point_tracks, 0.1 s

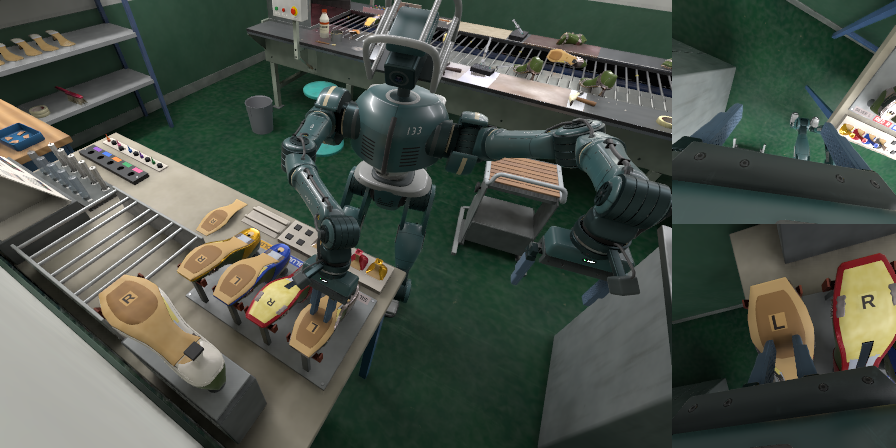R -33 194 712, -19 85 49, -85 -39 35, 24. L 389 114 584, -3 69 72, -94 -27 22, 110. Base. Camera 1620, 3 -69 -72
0: (330.3, 268.4, 0.653)
1: (328.7, 316.3, 0.704)
2: (311.8, 306.4, 0.720)
10: (590.7, 243.0, 0.497)
11: (512.7, 275.2, 0.598)
12: (591.0, 297.6, 0.570)
base: (0.000, 0.000, 0.000)

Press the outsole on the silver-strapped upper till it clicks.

0: (329.3, 276.0, 0.667)
1: (328.1, 321.6, 0.720)
2: (311.7, 311.7, 0.736)
10: (590.4, 245.6, 0.496)
11: (512.3, 277.2, 0.597)
12: (590.7, 299.8, 0.569)
